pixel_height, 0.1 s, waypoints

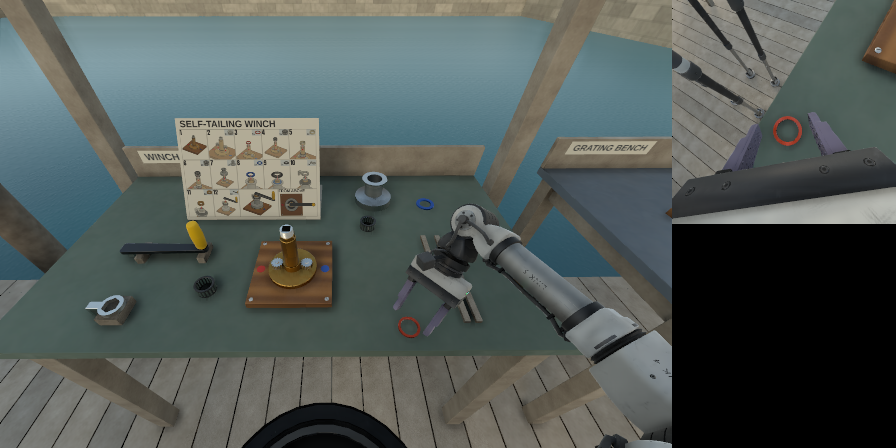R 161 522 284, -43 82 -38, -67 -1 74, 65. Base. Camera 571, 0 68 74, 100 0 0

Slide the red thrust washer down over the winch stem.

R412316046500500500500 B500500500
